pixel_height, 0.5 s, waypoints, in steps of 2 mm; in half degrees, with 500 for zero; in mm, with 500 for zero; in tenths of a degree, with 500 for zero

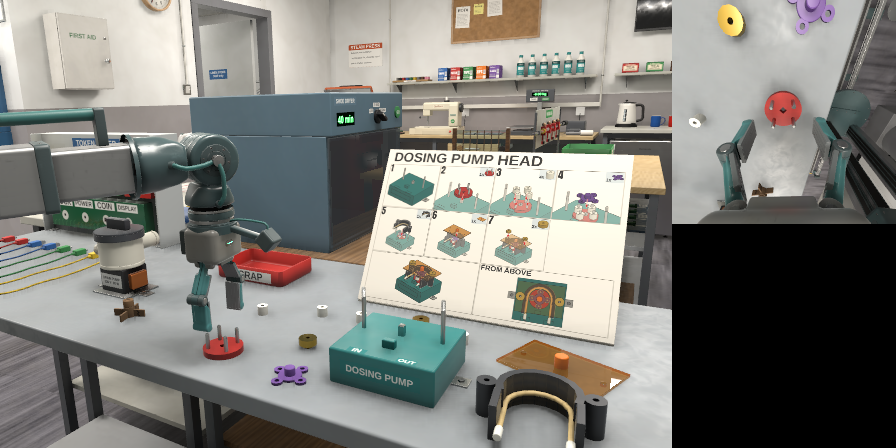R -179 300 731, 0 100 0, -36 0 -93, 72. Base. Camera 1241, -1 23 97, 100 3 0

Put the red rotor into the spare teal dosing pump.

R222341447 B500500500
